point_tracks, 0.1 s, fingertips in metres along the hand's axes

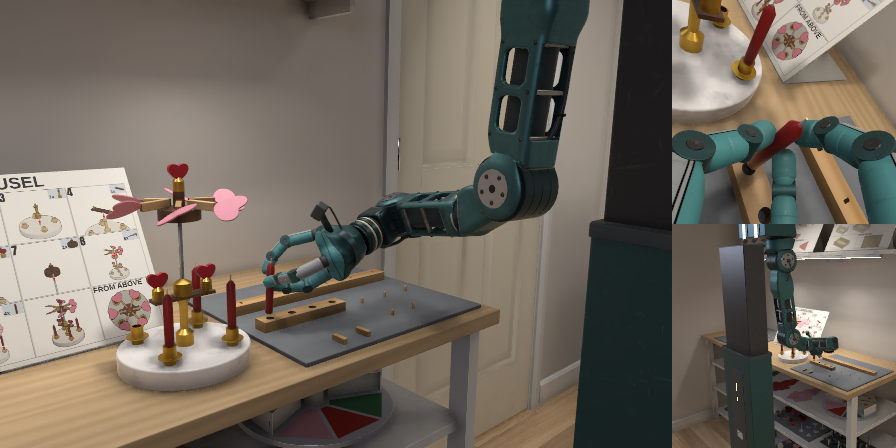R -104 89 975, -91 40 7, -1 -19 98, 14, tips 0 -16 152, 14 8 151, -13 7 152. Base. Camera 1162, 0 -98 -18
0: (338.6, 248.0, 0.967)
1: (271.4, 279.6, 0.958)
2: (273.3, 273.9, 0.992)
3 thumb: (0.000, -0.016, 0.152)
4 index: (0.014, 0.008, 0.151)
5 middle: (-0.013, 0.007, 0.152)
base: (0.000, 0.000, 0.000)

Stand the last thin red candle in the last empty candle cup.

0: (338.9, 246.0, 0.967)
1: (271.8, 276.0, 0.964)
2: (272.9, 272.7, 0.984)
3 thumb: (0.000, -0.007, 0.149)
4 index: (0.006, 0.003, 0.147)
5 middle: (-0.003, 0.002, 0.147)
